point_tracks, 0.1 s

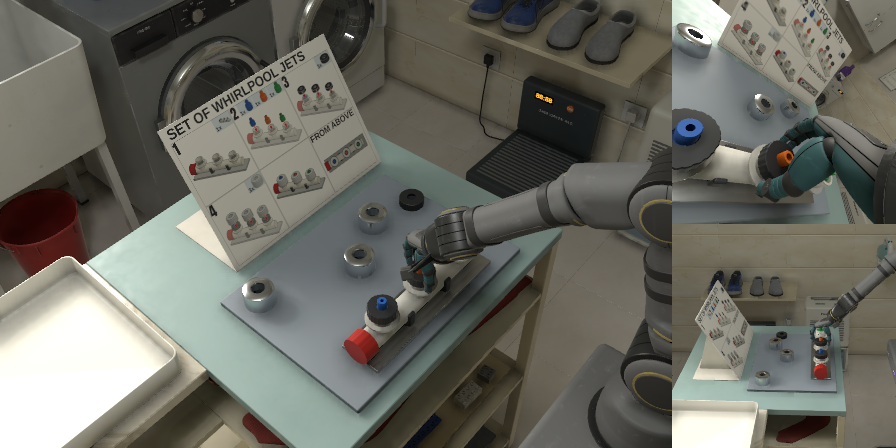R 142 81 1200, 7 71 70, -30 -65 69, 57, tips 13 5 105, 18 74 105, 3 74 106. Base. Camera 1849, -6 -71 -70
0: (420.3, 220.3, 1.116)
1: (428.0, 287.5, 1.173)
2: (410.5, 255.7, 1.227)
3: (0.013, 0.005, 0.105)
4: (0.018, 0.074, 0.105)
5: (0.003, 0.074, 0.106)
base: (0.000, 0.000, 0.000)

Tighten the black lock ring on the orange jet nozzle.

0: (421.5, 220.4, 1.116)
1: (434.9, 285.2, 1.176)
2: (404.8, 258.8, 1.223)
3: (0.012, 0.004, 0.105)
4: (0.018, 0.075, 0.105)
